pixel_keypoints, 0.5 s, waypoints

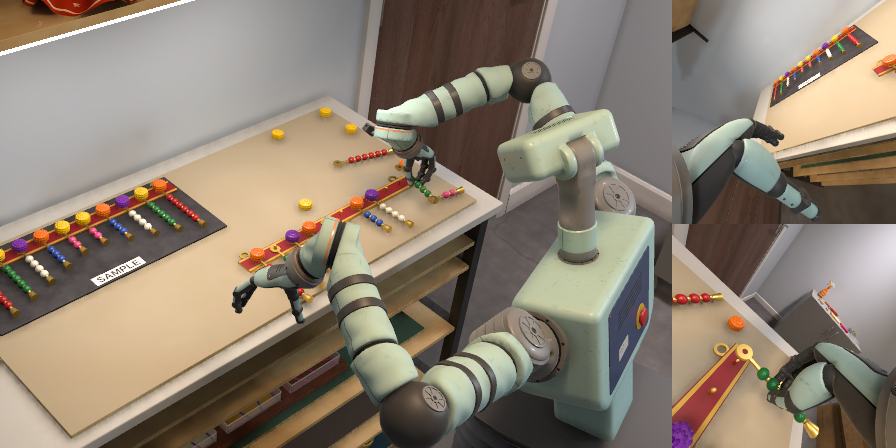R 174 -96 2045, -8 79 61, 81 -31 50, 10, tips 13 28 104, 17 51 105, 3 50 105. L -106 141 1516, -9 79 61, 97 22 -14, 81, tips 13 10 103, 18 -89 104, 3 -90 105. Base. Camera 1227, 9 -79 -61

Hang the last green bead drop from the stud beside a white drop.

R575381494565452495570447493t500515495i500490496m501492497 L438543500 B500500500
